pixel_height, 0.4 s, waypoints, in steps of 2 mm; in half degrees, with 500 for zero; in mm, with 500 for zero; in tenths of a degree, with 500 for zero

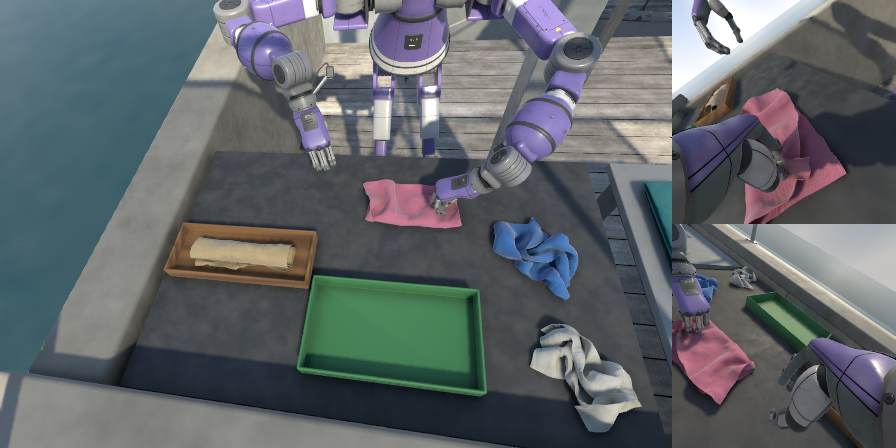R -91 678 627, 13 99 8, 19 5 -98, 31, tips 15 24 124, 21 70 125, 4 70 125, -12 70 122. L 217 833 562, -1 100 5, 99 2 -15, 0, tips 12 -50 120, 21 -48 123, 4 -53 124, -13 -48 122. Base. Camera 1647, -9 85 52, 99 11 0

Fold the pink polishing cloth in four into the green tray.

R328155484500500500499t500500500i500500500m500500500r500500500 L445202407501500500509t503516504i500487502m500491501r500489500 B500500500
